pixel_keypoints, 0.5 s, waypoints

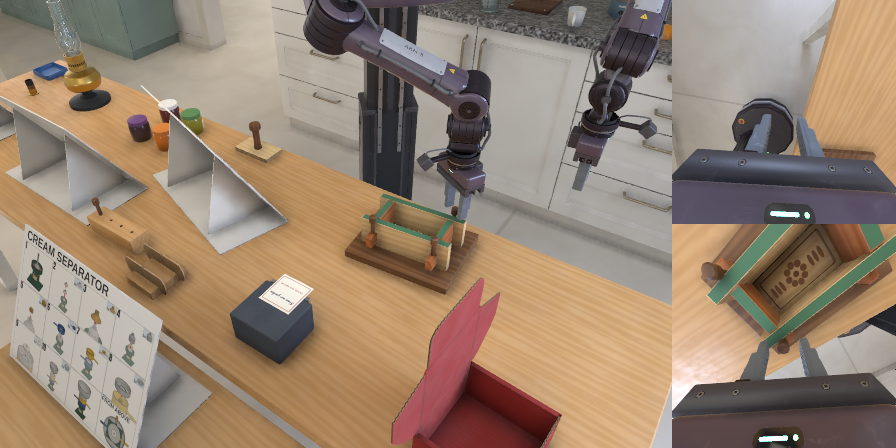R 267 -36 1192, 4 76 65, -40 -58 71, 40. L 526 -96 1151, 3 76 65, -52 57 -63, 34. Base. Camera 1666, -4 -76 -65

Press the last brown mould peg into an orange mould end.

R598383446602467449585445450 L758360500 B500500500
